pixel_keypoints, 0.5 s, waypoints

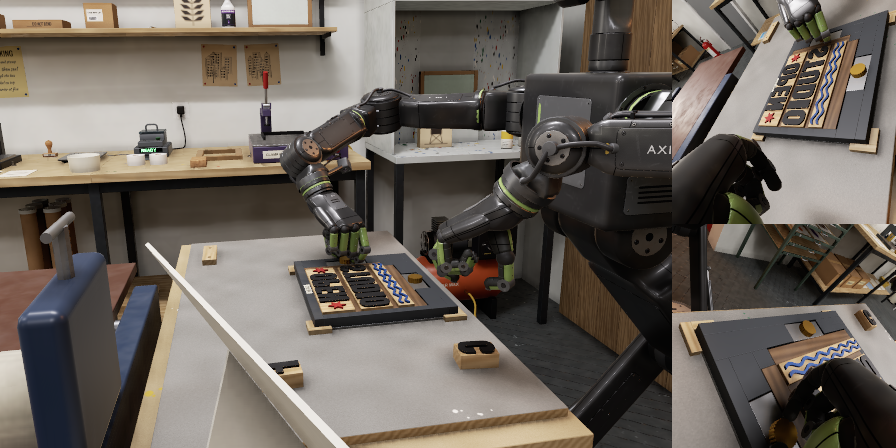R 19 74 1097, 1 97 26, 70 17 -69, 10, tips 17 29 106, 18 64 108, 6 43 67, -10 40 59, -21 40 54. L 177 85 756, 2 97 26, 82 13 -55, 21, tips 16 -22 107, 17 -71 108, 6 -44 74, -10 -40 66, -21 -39 59. Base. Camera 386, -2 -97 -26

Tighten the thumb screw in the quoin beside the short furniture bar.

R507465502508554501507559502t501508497i502490495m500501496r499502498l500501498 L637462501649599499616589502t500500500m500500499r500500499l500500500 B500500500
